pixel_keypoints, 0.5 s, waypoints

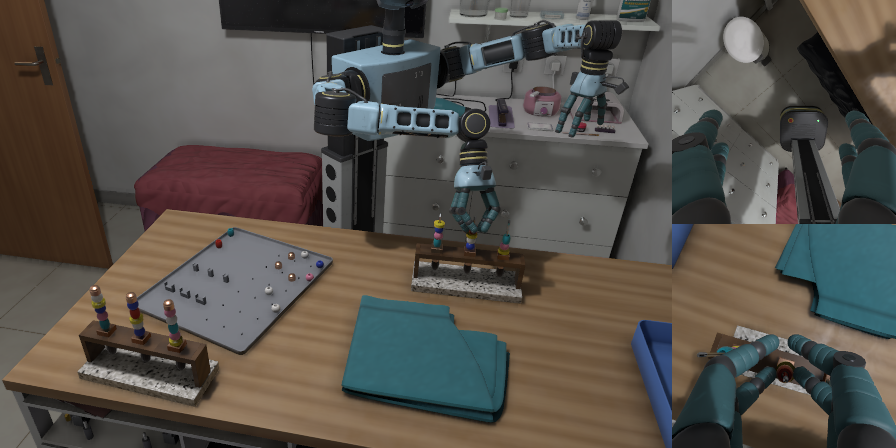R 309 5 1216, 5 100 2, -100 5 -8, 7, tips 19 -12 131, 19 11 131, -19 17 131, -19 -16 131. L 626 -256 1415, 0 85 52, -78 33 -53, 112, tips 19 66 131, 19 -66 131, -19 -66 131, -19 66 131. Base. Camera 1657, 0 -85 -52

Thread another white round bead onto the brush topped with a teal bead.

R632411516645491517624491515t500491500i500510501m500505500r500494500 L752280500727359500755341500 B500500500
